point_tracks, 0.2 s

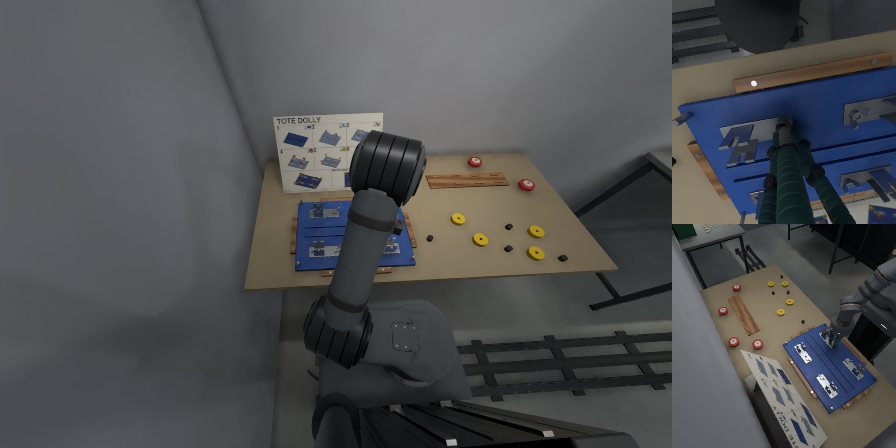R 124 81 789, 0 56 83, -81 49 -33, 17. Base. Camera 735, 0 -56 -83
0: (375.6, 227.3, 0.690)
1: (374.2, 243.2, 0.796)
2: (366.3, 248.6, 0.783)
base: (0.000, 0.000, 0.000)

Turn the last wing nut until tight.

0: (375.5, 227.1, 0.690)
1: (373.1, 245.1, 0.791)
2: (367.5, 246.6, 0.788)
